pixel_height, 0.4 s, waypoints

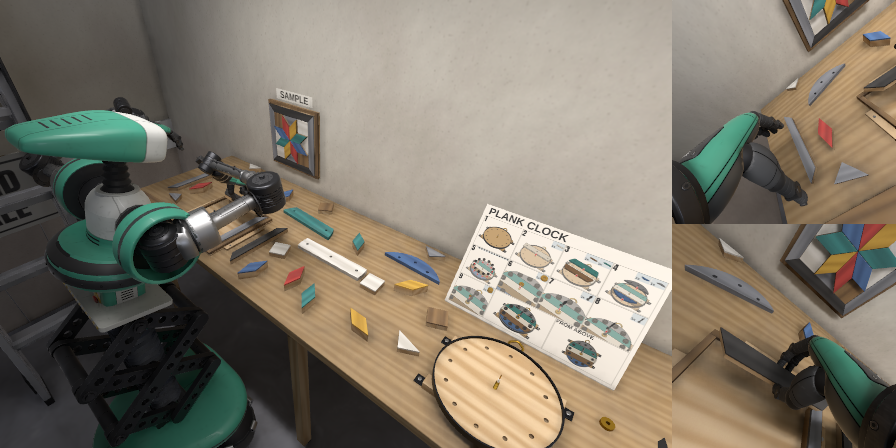R -356 708 1178, 0 100 0, 66 0 75, 25, tips 15 30 124, 24 70 125, 5 71 125, -10 43 56, -22 41 51. L -666 577 1327, 1 100 0, -65 1 -76, 96, tips 15 12 123, 21 -106 124, 4 -106 125, -13 -107 122, -28 -104 102. Base. Camera 764, 1 57 82, 100 -2 0

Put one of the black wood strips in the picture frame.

R241200048500499499485t500509498i499496499m500495499r500500500l500500500 L167151187
